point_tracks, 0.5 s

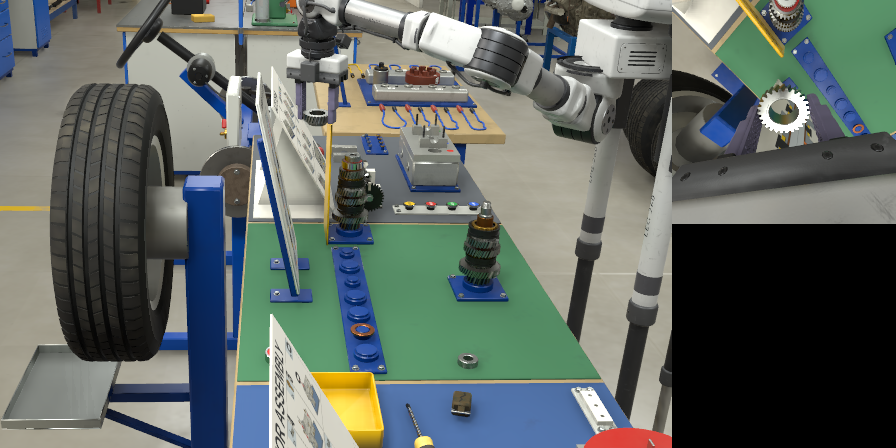R -38 -216 1679, -2 91 42, 92 18 -35, 54. Base. Camera 748, 4 -92 -38
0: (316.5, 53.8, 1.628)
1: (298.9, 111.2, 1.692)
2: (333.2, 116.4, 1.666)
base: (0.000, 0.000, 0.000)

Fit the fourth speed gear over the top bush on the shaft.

0: (367.6, 78.8, 1.581)
1: (353.7, 136.4, 1.650)
2: (380.2, 143.4, 1.613)
